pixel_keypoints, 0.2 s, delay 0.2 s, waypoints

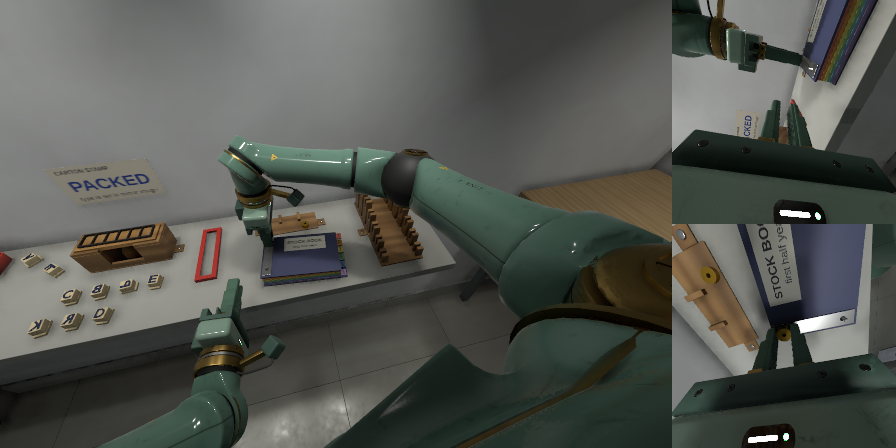R -163 33 603, 0 70 72, 12 71 -69, 19. L -193 123 480, -15 -64 76, 2 76 65, 12. Base. Head -33 46. Camera 513, 0 -70 -72

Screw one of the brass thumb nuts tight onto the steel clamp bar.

R420462499433515488429523511 L388691500402602500397587499 B500500500 E504500
